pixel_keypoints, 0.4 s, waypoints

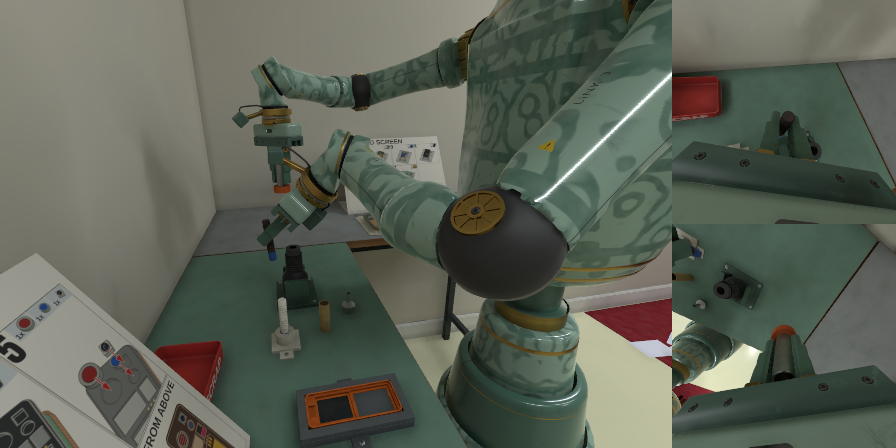R -127 -108 745, 3 94 33, -80 -18 57, 22. L -125 22 586, -68 60 42, 23 -37 90, 13. Base. Camera 374, -2 -94 -33

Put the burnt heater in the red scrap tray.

R440350500450431503440428497 L435485417396568367395578382 B500500500
